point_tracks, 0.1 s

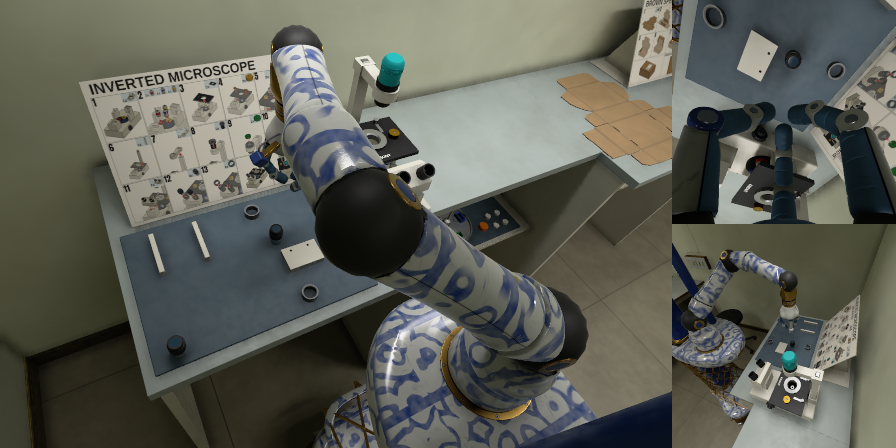R -85 -84 765, -12 62 78, -46 -73 51, 13, tips 0 -18 142, 11 7 141, -11 6 141. Base. Camera 754, 14 -61 -78
0: (292.2, 127.8, 0.672)
1: (293.4, 184.7, 0.756)
2: (286.3, 172.9, 0.773)
3: (0.000, -0.018, 0.142)
4: (0.011, 0.007, 0.141)
5: (-0.011, 0.006, 0.141)
base: (0.000, 0.000, 0.000)

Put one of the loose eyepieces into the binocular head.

0: (278.8, 151.8, 0.701)
1: (283.5, 209.0, 0.779)
2: (271.6, 187.2, 0.810)
3: (0.000, -0.029, 0.146)
4: (0.025, 0.015, 0.146)
5: (-0.025, 0.014, 0.146)
